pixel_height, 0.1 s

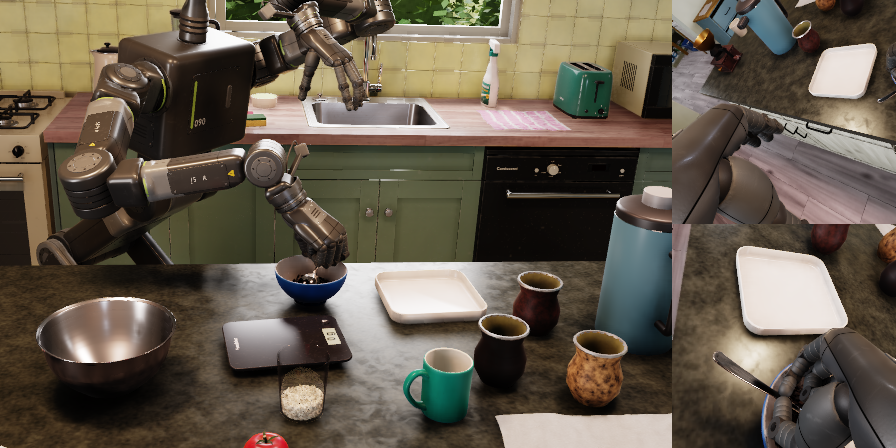R 0 601 1327, 1 96 28, 92 11 -39, 0, tips 18 37 106, 19 52 108, 6 43 67, -10 41 60, -21 40 55. L -5 359 1585, 0 100 0, -84 0 55, 96, tips 15 12 123, 21 -106 124, 4 -106 125, -13 -107 122, -28 -104 102. Camera 650, 1 37 93, 100 -4 0

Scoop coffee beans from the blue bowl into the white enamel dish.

R322263048t500501500i500499500m500500500r500500499l501500499 L326099291
